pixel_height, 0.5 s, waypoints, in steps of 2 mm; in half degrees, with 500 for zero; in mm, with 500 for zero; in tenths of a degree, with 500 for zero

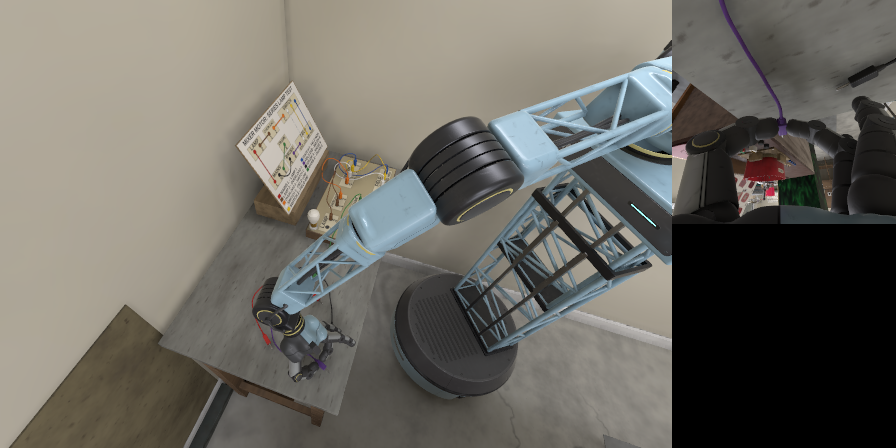R 10 887 207, 38 89 -24, 67 -8 74, 8, tips 0 -19 157, 30 97 176, 0 13 160, -30 95 176. Base. Camera 1732, 5 79 61, 100 -6 0

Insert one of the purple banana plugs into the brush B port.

R318354434496503497492t500504498i500499501m500495497r500499500
